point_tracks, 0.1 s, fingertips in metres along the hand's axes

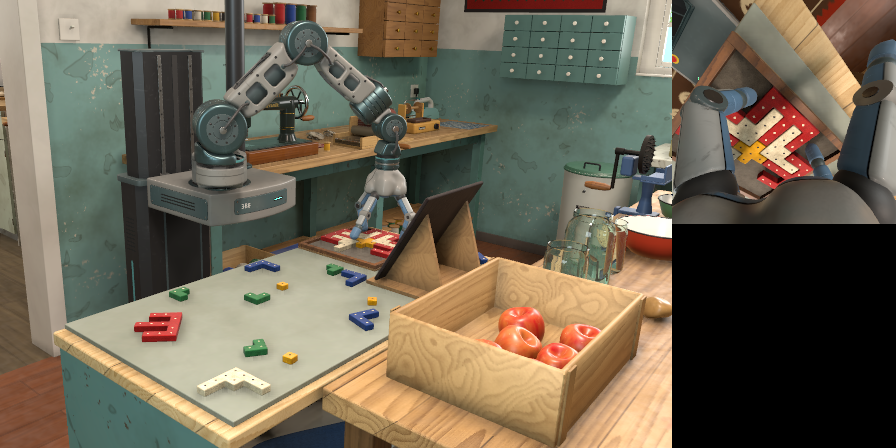R 120 15 1628, -3 96 28, 77 20 -60, 100, tips 0 -59 157, 124 0 138, 0 59 157, -124 0 139. Base. Camera 507, 3 -96 -28
0: (385.0, 182.6, 1.595)
1: (363.5, 224.3, 1.664)
2: (402.3, 233.9, 1.592)
3 thumb: (0.000, -0.059, 0.157)
4 index: (0.124, 0.000, 0.138)
5 middle: (0.000, 0.059, 0.157)
6 ring: (-0.124, 0.000, 0.139)
base: (0.000, 0.000, 0.000)

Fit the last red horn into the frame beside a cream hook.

0: (385.2, 179.5, 1.593)
1: (363.5, 221.3, 1.662)
2: (402.7, 230.9, 1.590)
3 thumb: (0.000, -0.060, 0.157)
4 index: (0.123, 0.000, 0.139)
5 middle: (0.000, 0.060, 0.157)
6 ring: (-0.124, 0.000, 0.138)
